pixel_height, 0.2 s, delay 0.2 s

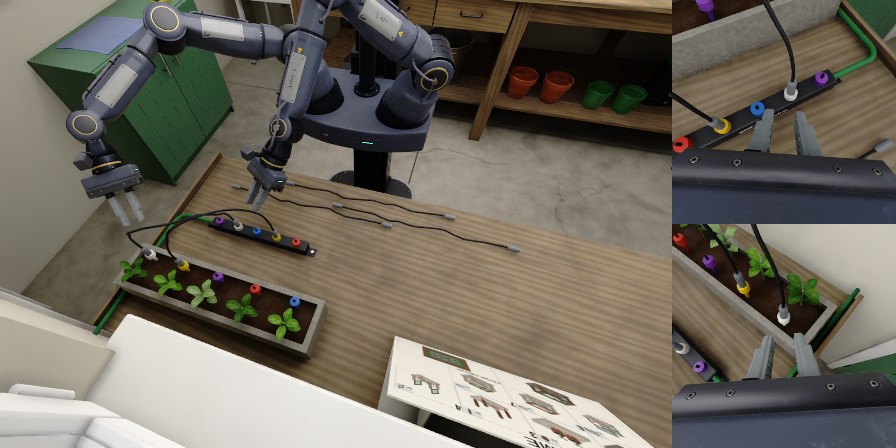R -538 613 434, 26 72 -64, -91 -3 -41, 24. L -269 682 519, -51 72 -46, -63 4 77, 24. Base. Camera 776, -5 84 54, 100 6 0

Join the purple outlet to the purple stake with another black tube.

R124183211519490519500 L287202101506514473500 B500500500
